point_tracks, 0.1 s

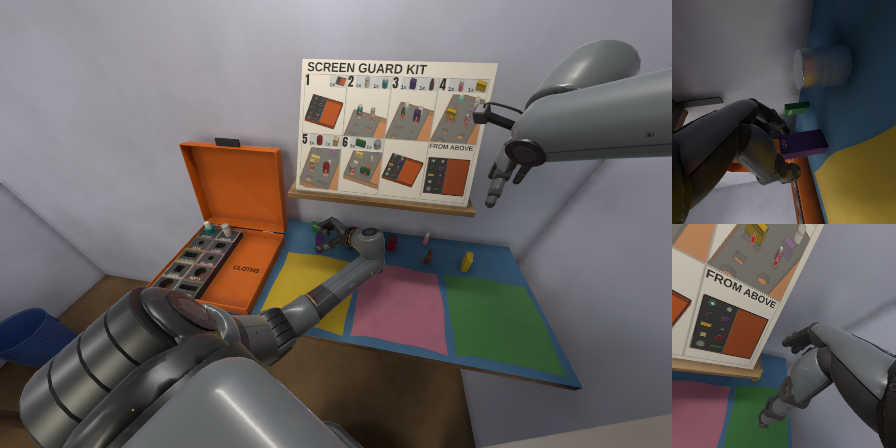R 328 -76 460, 0 74 67, 57 -55 61, 96, tips 17 -13 122, 29 106 123, 6 107 125, -18 107 121. L -58 52 787, -84 37 39, 4 77 -63, 30, tips 17 -14 124, 26 -78 125, 6 -43 75, -13 -40 67. Base. Head 35 42. Camera 628, 0 -74 -67
0: (528.5, 125.5, 0.380)
1: (490.5, 199.6, 0.425)
2: (498.4, 174.2, 0.495)
3: (0.017, -0.013, 0.122)
4: (0.029, 0.106, 0.123)
5: (0.006, 0.107, 0.125)
6: (-0.018, 0.107, 0.121)
10: (347.9, 225.2, 0.739)
11: (318.4, 243.7, 0.771)
12: (318.4, 232.0, 0.802)
13: (0.017, -0.014, 0.124)
14: (0.026, -0.078, 0.125)
15: (0.006, -0.043, 0.075)
16: (-0.013, -0.040, 0.067)
base: (0.000, 0.000, 0.000)
head: (0.610, 0.733)

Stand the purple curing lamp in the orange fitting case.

10: (348.2, 224.8, 0.740)
11: (318.7, 242.4, 0.773)
12: (318.7, 232.3, 0.801)
13: (0.017, -0.020, 0.124)
14: (0.025, -0.073, 0.125)
